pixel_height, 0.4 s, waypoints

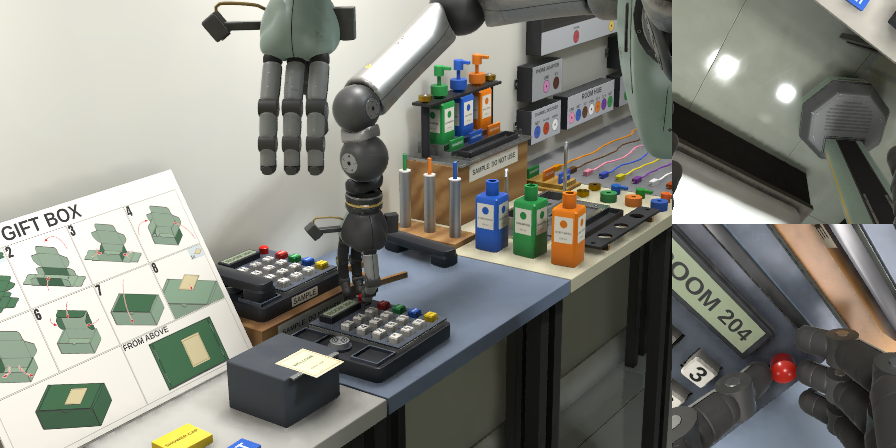R 22 687 1726, -3 100 8, -29 -9 95, 14, tips 0 -17 145, 23 16 147, 0 15 147, -23 16 147. L -39 272 1099, 0 100 0, 16 0 99, 126, tips 0 76 145, 23 -74 147, 0 -74 147, -23 -74 147. Base. Camera 743, -1 31 95, 100 3 0

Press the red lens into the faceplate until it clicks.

R363287060500500500497t500502500i500500500m500498499r500500500 L305138471500500500500
